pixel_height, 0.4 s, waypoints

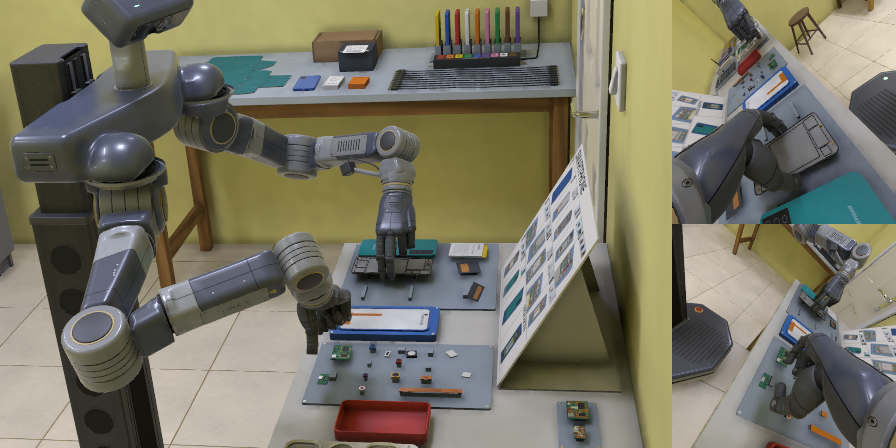R -93 823 1412, 0 100 2, 18 -2 98, 18, tips 17 24 106, 17 71 107, 6 43 74, -10 40 66, -22 39 60. L 39 869 1783, 0 100 -1, 17 1 99, 69, tips 15 -5 124, 24 -89 125, 6 -89 125, -10 -41 57, -21 -40 52. Base. Camera 895, -3 40 92, 100 8 0

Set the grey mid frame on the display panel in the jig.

R318342072499501501499t500500500i499499500m500500499r500500500 L387263046500500500486t501481499i499510500m500510499r499499499l500499499 B501499500
